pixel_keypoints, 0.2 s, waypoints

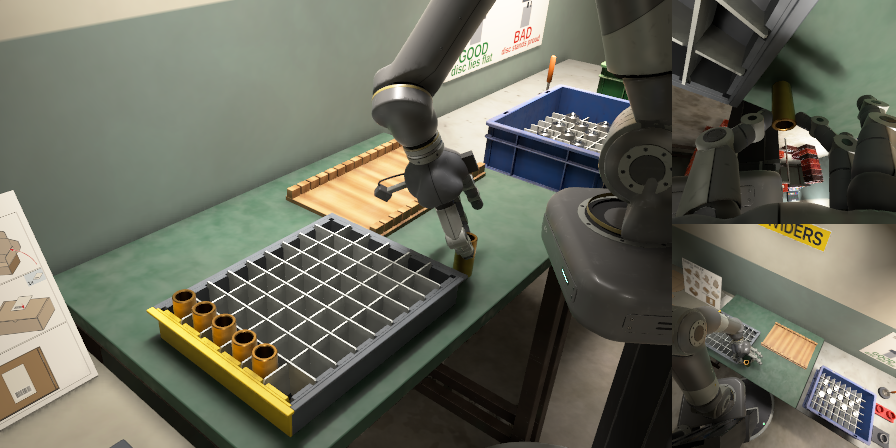R 215 23 1084, 43 75 50, 8 -59 80, 27, tips 0 -26 175, 30 102 173, 0 24 177, -30 95 176. Base. Camera 1501, 2 -86 -51

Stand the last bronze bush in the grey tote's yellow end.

R600426496626519502625502491t500523491i500498501m500466484r500500500 B500500500
